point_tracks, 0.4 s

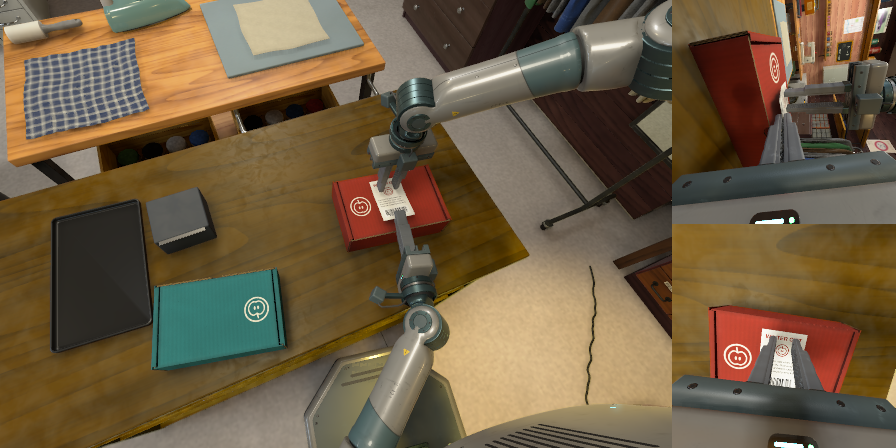R 126 -96 818, -6 41 91, 97 -20 15, 26. L 147 -15 781, -8 -80 60, 0 -60 -80, 2. Base. Camera 781, 5 -42 -91
0: (398.4, 153.3, 0.709)
1: (378.1, 185.0, 0.814)
2: (396.2, 181.5, 0.821)
10: (409.8, 261.7, 0.709)
11: (399.7, 213.4, 0.772)
12: (398.2, 219.2, 0.789)
base: (0.000, 0.000, 0.000)

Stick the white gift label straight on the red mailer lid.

0: (397.9, 154.9, 0.714)
1: (377.8, 186.5, 0.819)
2: (395.8, 183.0, 0.826)
10: (412.0, 269.1, 0.695)
11: (401.9, 217.7, 0.753)
12: (399.6, 226.6, 0.780)
